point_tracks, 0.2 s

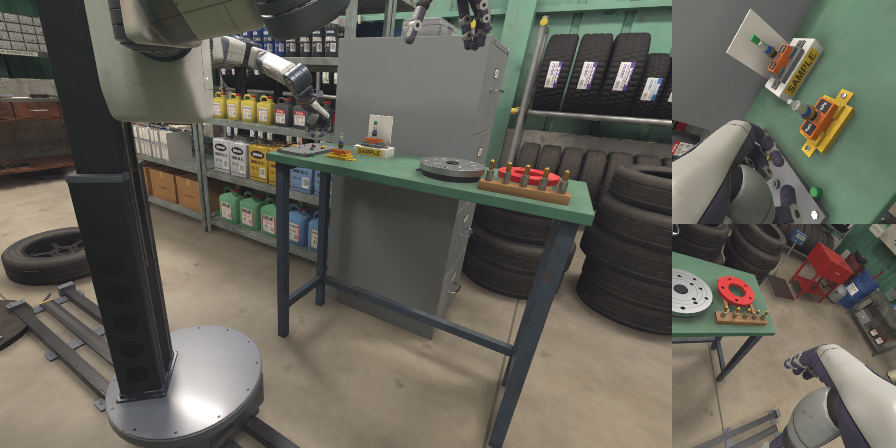R 185 -324 596, -5 93 38, 97 -3 22, 96, tips 15 -12 123, 21 106 124, 4 106 125, -13 107 122, -28 104 102. L -73 -314 1239, -20 84 51, -74 21 -63, 12, tips 17 -28 107, 18 -66 108, 6 -44 74, -10 -40 66, -22 -39 60. Base. Camera 1129, 5 -93 -38
0: (453.0, -45.0, 0.551)
1: (409.9, 35.6, 0.583)
2: (469.8, 41.3, 0.609)
3: (0.015, -0.012, 0.123)
4: (0.021, 0.106, 0.124)
5: (0.004, 0.106, 0.125)
6: (-0.013, 0.107, 0.122)
7: (-0.028, 0.104, 0.102)
10: (320.8, 103.5, 1.178)
11: (311.6, 137.2, 1.229)
12: (318.5, 136.7, 1.249)
13: (0.017, -0.028, 0.107)
14: (0.018, -0.066, 0.108)
15: (0.006, -0.044, 0.074)
16: (-0.010, -0.040, 0.066)
17: (-0.022, -0.039, 0.060)
base: (0.000, 0.000, 0.000)

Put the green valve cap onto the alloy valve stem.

0: (453.0, -45.0, 0.551)
1: (409.9, 35.6, 0.583)
2: (469.7, 41.3, 0.609)
10: (319.2, 111.2, 1.190)
11: (308.6, 144.0, 1.237)
12: (314.1, 143.1, 1.262)
16: (-0.010, -0.040, 0.065)
17: (-0.021, -0.039, 0.060)
